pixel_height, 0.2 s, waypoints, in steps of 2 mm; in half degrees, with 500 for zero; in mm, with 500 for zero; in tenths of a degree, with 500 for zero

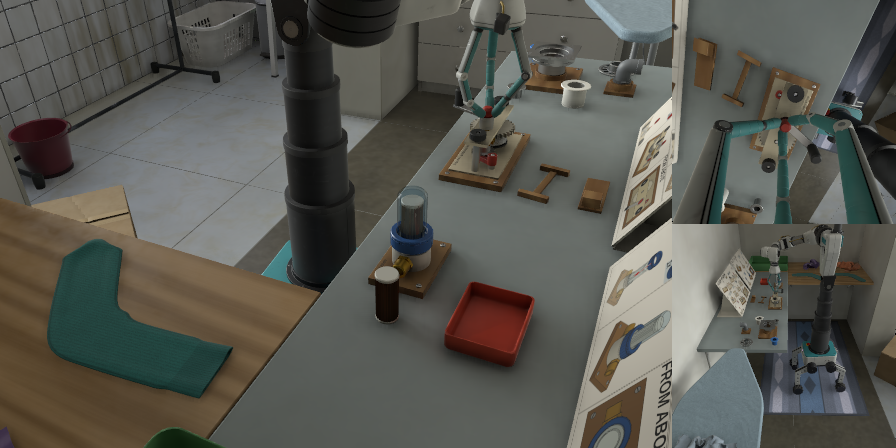R 238 449 990, 0 100 0, -79 0 62, 11, tips 0 -11 197, 13 6 197, -10 3 197. Base. Camera 1377, -3 56 83, 100 5 0

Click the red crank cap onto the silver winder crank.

R487113460500500500504t500518493i473486490m525488489
